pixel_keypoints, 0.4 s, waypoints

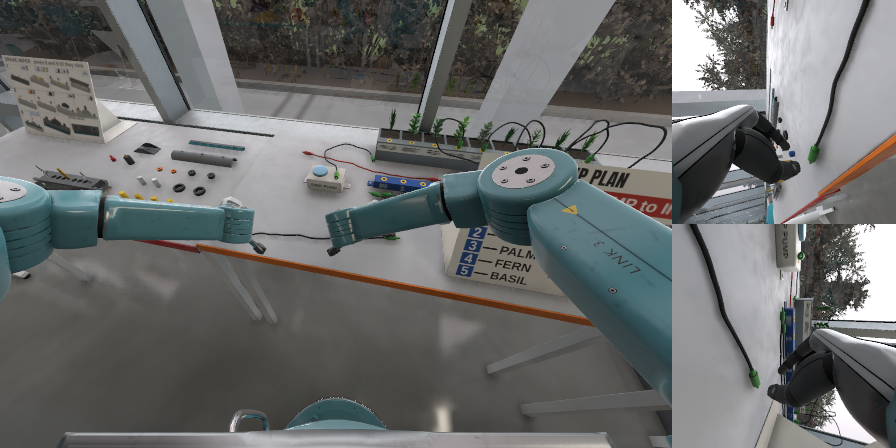R 148 10 649, 71 43 56, 3 -81 58, 11, tips 15 29 124, 15 65 126, 7 44 75. L -320 -2 658, -70 39 59, -3 81 -58, 11, tips 15 -28 124, 15 -65 125, 7 -44 74. Base. Head 0 50. Camera 553, 0 -64 -77

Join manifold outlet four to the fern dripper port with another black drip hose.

R525488553552527541552509547t500499500i500500500m500500500 L408486549387520543390506542t500501500i500500500m500500500 B500500500
